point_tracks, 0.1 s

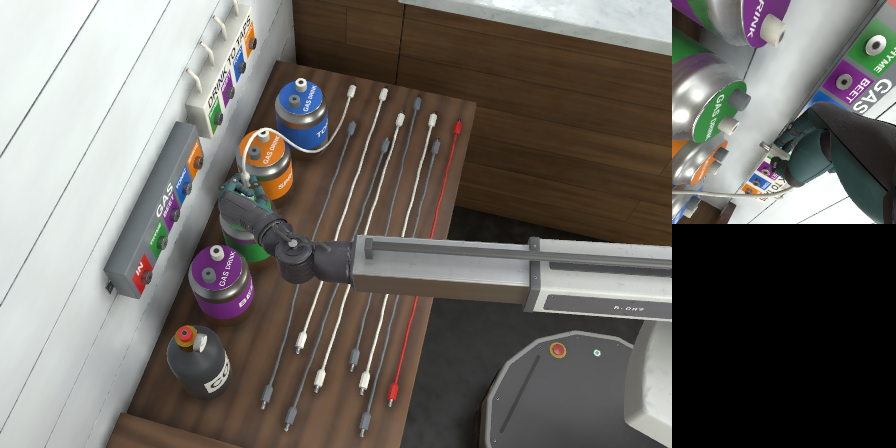R -179 -82 1338, 0 -77 64, -100 1 2, 11, tips 15 32 122, 23 58 122, 7 58 123, -8 28 64, -17 31 56. Base. Camera 2155, 0 -49 -87
0: (237.0, 228.8, 1.261)
1: (250.7, 180.7, 1.337)
2: (234.6, 181.0, 1.338)
3: (0.015, 0.032, 0.122)
4: (0.023, 0.058, 0.122)
5: (0.007, 0.058, 0.123)
6: (-0.008, 0.028, 0.064)
7: (-0.017, 0.031, 0.056)
base: (0.000, 0.000, 0.000)

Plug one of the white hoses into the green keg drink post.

0: (234.4, 226.5, 1.266)
1: (245.1, 177.0, 1.339)
2: (234.9, 177.2, 1.339)
3: (0.017, 0.054, 0.113)
4: (0.022, 0.048, 0.118)
5: (0.006, 0.046, 0.118)
6: (-0.008, 0.028, 0.063)
7: (-0.016, 0.031, 0.057)
